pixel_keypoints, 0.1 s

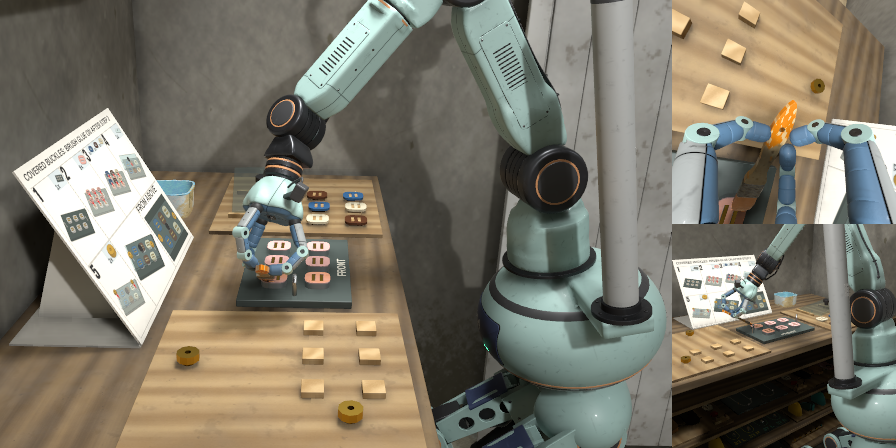R -121 73 1054, -23 94 -27, -97 -21 8, 18, tips 0 -24 132, 14 7 130, -7 9 129. Base. Camera 539, 3 -93 -36

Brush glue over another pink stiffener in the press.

R446461497432572497418567496t500515491i496490494m501485494 B500500500
